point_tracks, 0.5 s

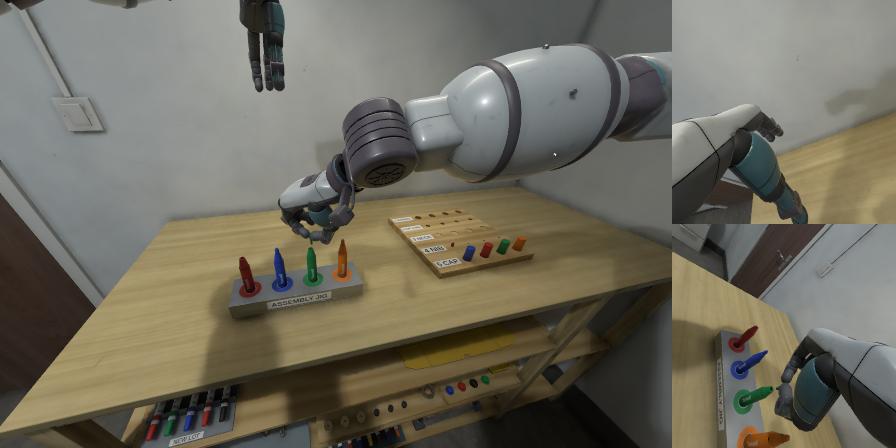R -53 25 474, 3 67 74, -88 -34 34, 0, tips 24 44 133, 28 67 136, 9 55 85. L -136 -298 469, 0 86 52, 41 47 -78, 119, tips 22 14 152, 30 -130 154, 6 -130 154. Base. Camera 1262, 0 -86 -52
0: (302.2, 191.0, 0.385)
1: (313.9, 236.7, 0.470)
2: (305.9, 233.3, 0.477)
3: (0.024, 0.044, 0.133)
4: (0.028, 0.067, 0.136)
5: (0.009, 0.055, 0.085)
10: (260.3, 2.3, 0.407)
11: (277.2, 79.6, 0.415)
12: (264.5, 81.4, 0.523)
13: (0.022, 0.014, 0.152)
14: (0.030, -0.130, 0.154)
15: (0.006, -0.130, 0.154)
base: (0.000, 0.000, 0.000)

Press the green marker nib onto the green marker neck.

0: (301.9, 200.0, 0.390)
1: (313.5, 243.6, 0.476)
2: (305.7, 240.1, 0.482)
3: (0.025, 0.046, 0.132)
4: (0.028, 0.065, 0.134)
10: (260.4, 2.5, 0.407)
11: (277.3, 79.7, 0.415)
12: (264.6, 81.4, 0.523)
